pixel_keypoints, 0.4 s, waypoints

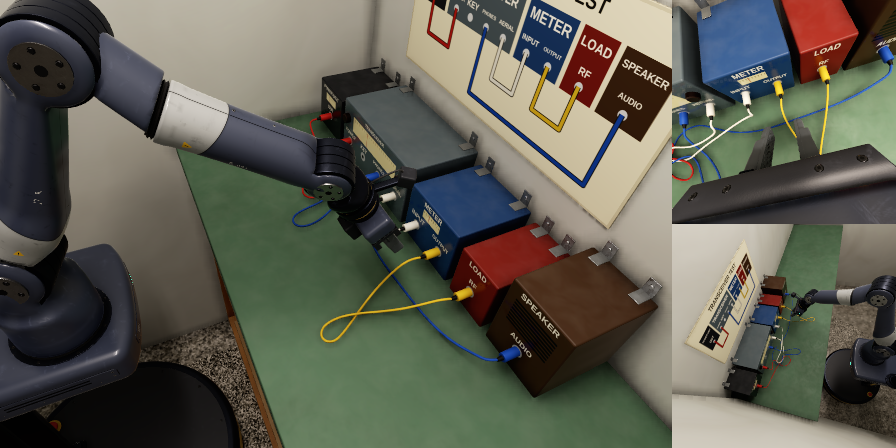R 94 24 804, 46 44 77, 41 67 -62, 31. Base. Camera 730, 4 -70 -72

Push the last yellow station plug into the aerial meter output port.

R519468488542502490556532489 B500500500
